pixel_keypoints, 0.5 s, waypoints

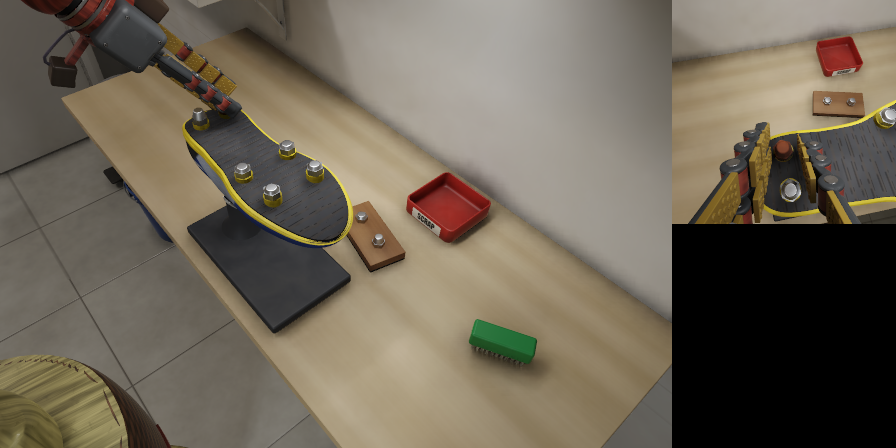R -148 -163 661, 51 31 80, 51 64 -57, 27. Camera 632, -1 -66 -75

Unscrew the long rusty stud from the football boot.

R311194558387295500380316509
